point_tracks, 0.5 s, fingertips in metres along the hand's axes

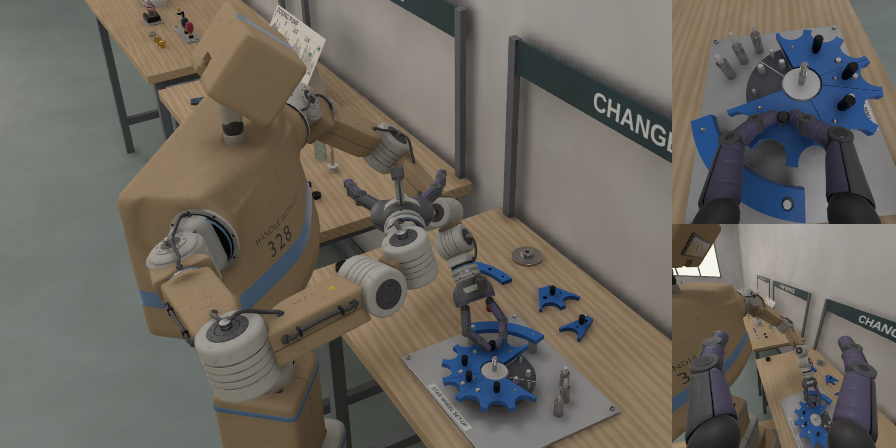R 95 -69 1420, -3 -49 87, 99 -10 -3, 126, tips 0 -74 146, 0 74 147. L 336 258 1917, 32 92 -21, -93 26 -25, 9, tips 0 12 145, 0 -13 146. Base. Camera 1365, -7 -83 -55
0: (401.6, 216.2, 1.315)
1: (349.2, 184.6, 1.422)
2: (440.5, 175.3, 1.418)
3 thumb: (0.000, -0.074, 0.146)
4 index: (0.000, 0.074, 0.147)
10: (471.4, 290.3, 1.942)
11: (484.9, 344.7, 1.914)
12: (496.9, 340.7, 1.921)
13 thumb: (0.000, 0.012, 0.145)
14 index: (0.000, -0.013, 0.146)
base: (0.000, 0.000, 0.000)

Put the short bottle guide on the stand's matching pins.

0: (401.7, 216.1, 1.315)
1: (349.3, 184.6, 1.422)
2: (440.6, 175.2, 1.418)
10: (464.0, 270.7, 1.948)
11: (474.8, 325.8, 1.918)
12: (494.0, 319.0, 1.932)
13 thumb: (0.000, 0.023, 0.146)
14 index: (0.000, -0.023, 0.147)
